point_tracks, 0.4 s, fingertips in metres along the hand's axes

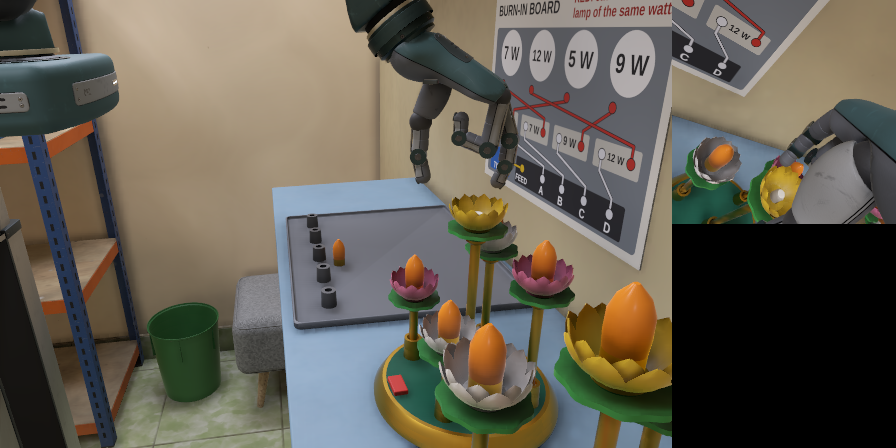R 128 -51 517, 4 93 36, 94 9 -33, 40, tips 15 8 124, 15 82 125, 6 45 63. Base. Camera 1193, -3 -93 -36
0: (468.2, 46.3, 0.474)
1: (431.4, 170.3, 0.527)
2: (492.6, 173.7, 0.507)
3 thumb: (0.015, 0.008, 0.124)
4 index: (0.015, 0.082, 0.125)
5 middle: (0.006, 0.045, 0.063)
base: (0.000, 0.000, 0.000)

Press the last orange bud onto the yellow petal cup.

0: (414.6, 71.9, 0.568)
1: (388.0, 175.8, 0.618)
2: (438.2, 176.9, 0.605)
3 thumb: (0.015, 0.010, 0.124)
4 index: (0.015, 0.083, 0.125)
5 middle: (0.006, 0.044, 0.073)
